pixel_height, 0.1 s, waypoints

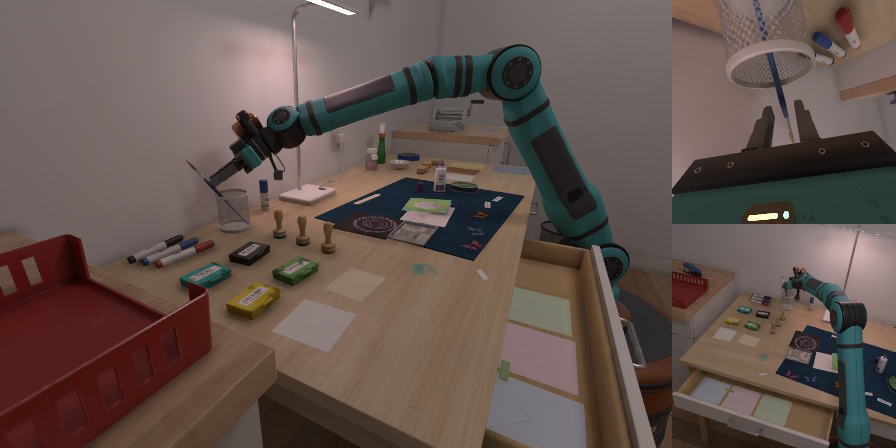R -302 216 857, -80 54 -27, 32 0 -95, 29. Camera 352, 0 37 93, 100 0 0

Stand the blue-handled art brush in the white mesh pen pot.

R224170156500500500505
